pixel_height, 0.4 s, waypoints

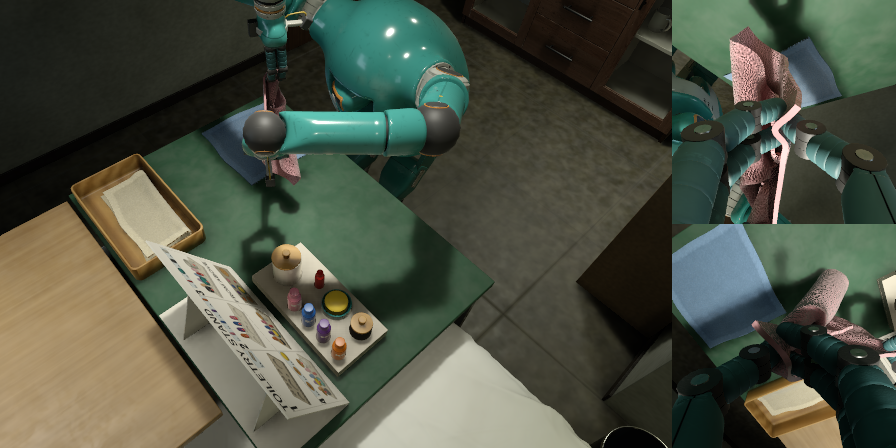R -98 708 903, 0 100 0, 30 -1 -95, 0, tips 0 -7 146, 12 3 147, -12 3 146. L -107 791 753, -8 81 59, -99 -1 -12, 0, tips 0 6 146, 12 -6 147, -12 -6 147. Base. Camera 1057, 4 81 58, 100 -5 0

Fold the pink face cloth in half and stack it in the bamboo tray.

R272073345500496500500t500523487i500482490m500485492 L265144295470505497500t500477486i500518491m500517492 B500500500
